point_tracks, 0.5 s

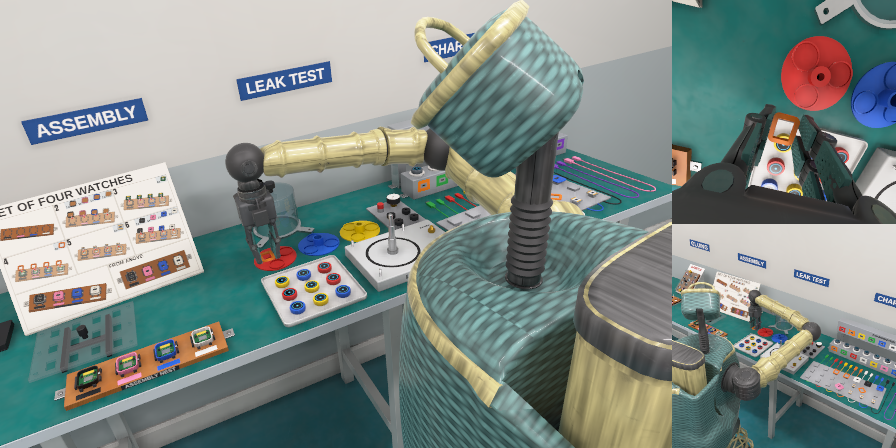R -172 64 1160, 12 86 49, 92 -28 28, 33. Base. Camera 1459, -11 -87 -49
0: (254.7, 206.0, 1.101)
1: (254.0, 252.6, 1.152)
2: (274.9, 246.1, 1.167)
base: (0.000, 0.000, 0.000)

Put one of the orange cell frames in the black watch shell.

0: (254.8, 205.9, 1.100)
1: (254.8, 252.4, 1.152)
2: (274.2, 246.3, 1.166)
base: (0.000, 0.000, 0.270)
